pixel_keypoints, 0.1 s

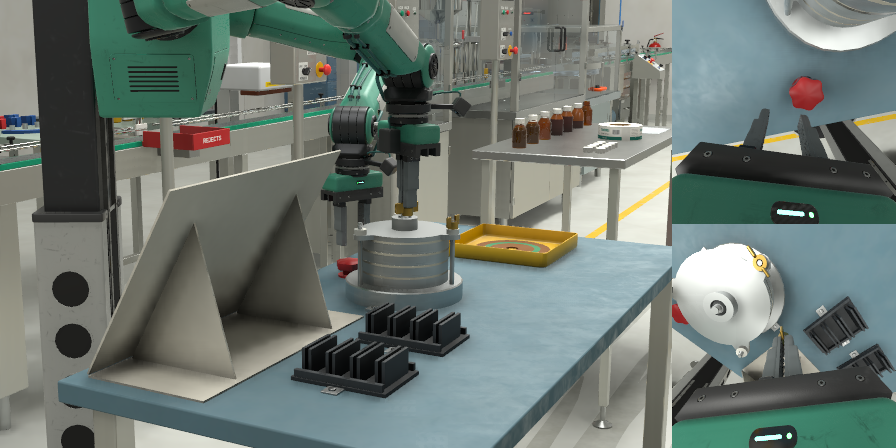R 113 -39 1636, 1 98 20, 49 17 -85, 3. L 30 25 1930, 0 98 20, -80 12 -59, 39. Base. Camera 477, 0 -98 -20

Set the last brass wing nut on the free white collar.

R548345520543455518552457523 L515423500 B500500500
